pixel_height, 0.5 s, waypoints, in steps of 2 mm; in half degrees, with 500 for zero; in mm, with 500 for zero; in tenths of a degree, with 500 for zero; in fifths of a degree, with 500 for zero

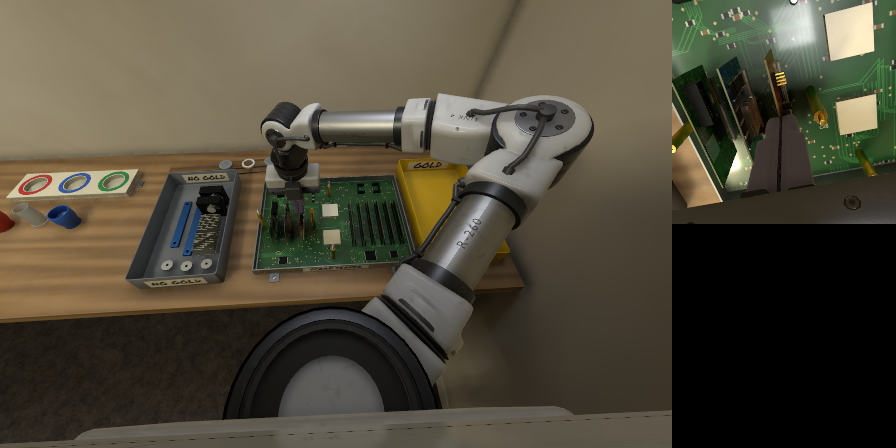R -90 496 405, 0 100 0, 100 0 6, 0. Base. Head -2 54. Camera 1410, 0 81 58, 100 0 0

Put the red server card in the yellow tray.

R304181501500500500499 B500500500 E501499
